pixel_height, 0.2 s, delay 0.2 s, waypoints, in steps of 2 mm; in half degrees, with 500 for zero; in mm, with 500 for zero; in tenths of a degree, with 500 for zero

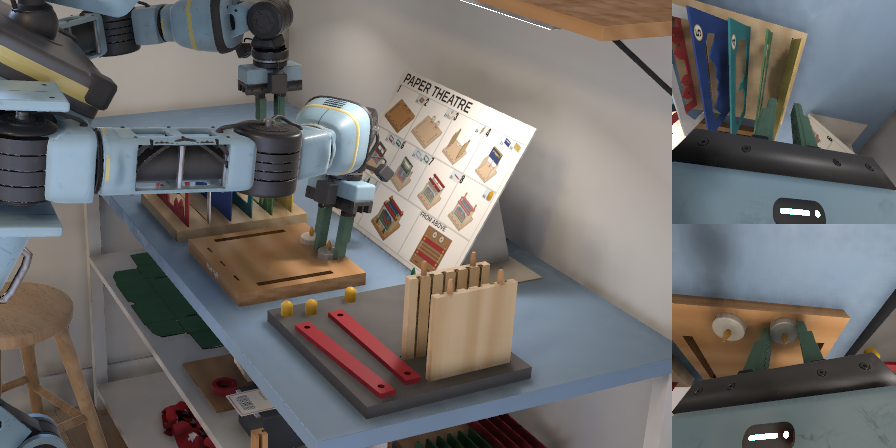R 12 718 1731, -14 98 -15, 72 0 -70, 35. L -106 603 2033, 1 100 0, 90 -1 44, 22. Base. Camera 1535, 1 36 93, 100 -3 0

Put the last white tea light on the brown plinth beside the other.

R329246409500500500511 L269127466500500500500 B500499500
